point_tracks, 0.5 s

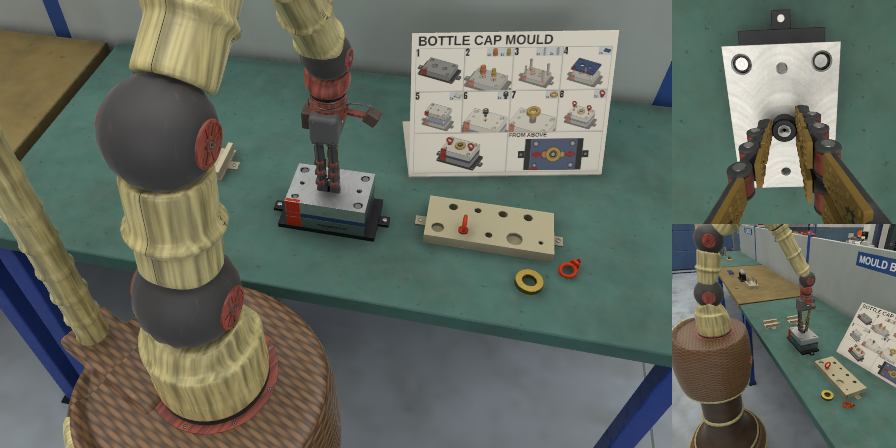R -10 -91 1206, 2 66 75, -22 73 -64, 23. Base. Camera 1807, -2 -67 -75
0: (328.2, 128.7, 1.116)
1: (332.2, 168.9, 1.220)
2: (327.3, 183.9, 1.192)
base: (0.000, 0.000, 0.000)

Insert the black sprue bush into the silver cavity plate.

0: (328.4, 129.9, 1.119)
1: (334.2, 163.9, 1.235)
2: (324.7, 192.5, 1.181)
